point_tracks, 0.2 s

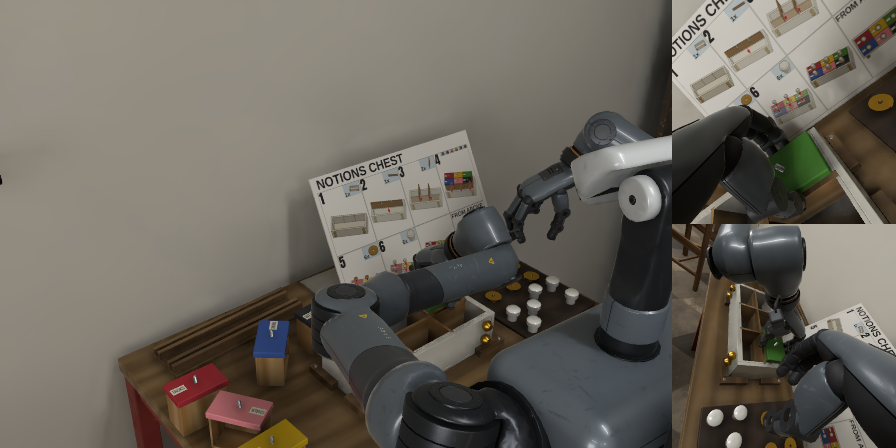R 372 17 1424, -1 87 49, -100 2 -7, 43, tips 17 17 124, 26 77 125, 6 77 124, -13 40 67. L 194 131 1461, -1 86 51, 61 41 -68, 52, tips 16 -11 124, 27 -80 124, 6 -80 124, -14 -43 58. Base. Camera 936, 0 -87 -50
0: (544.6, 173.8, 1.365)
1: (551.6, 231.6, 1.426)
2: (518.4, 232.4, 1.421)
3: (0.017, 0.017, 0.124)
4: (0.026, 0.077, 0.125)
5: (0.006, 0.077, 0.124)
6: (-0.013, 0.040, 0.067)
10: (442.0, 238.1, 1.400)
11: (450.3, 300.7, 1.437)
12: (423.8, 283.0, 1.486)
13: (0.016, -0.011, 0.124)
14: (0.027, -0.080, 0.124)
15: (0.006, -0.080, 0.124)
16: (-0.014, -0.043, 0.058)
base: (0.000, 0.000, 0.000)

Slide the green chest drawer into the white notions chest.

0: (544.6, 173.7, 1.365)
1: (551.7, 231.6, 1.426)
2: (518.3, 232.4, 1.422)
3: (0.017, 0.016, 0.123)
5: (0.006, 0.076, 0.125)
6: (-0.013, 0.040, 0.066)
10: (442.1, 237.7, 1.399)
11: (450.0, 300.1, 1.436)
12: (424.3, 283.0, 1.484)
13: (0.016, -0.012, 0.124)
16: (-0.013, -0.043, 0.058)
